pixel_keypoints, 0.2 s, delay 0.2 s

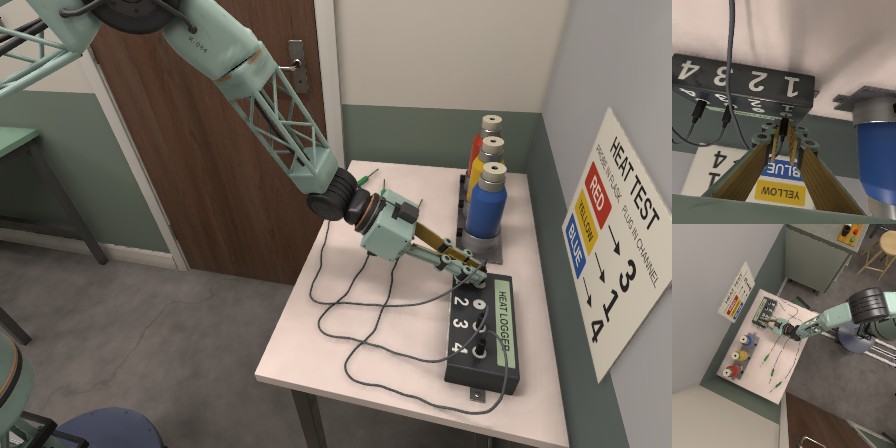R 289 98 834, 88 47 7, 27 -62 74, 14. Camera 731, -7 -76 -64

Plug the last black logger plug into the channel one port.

R587532506635577514635567502
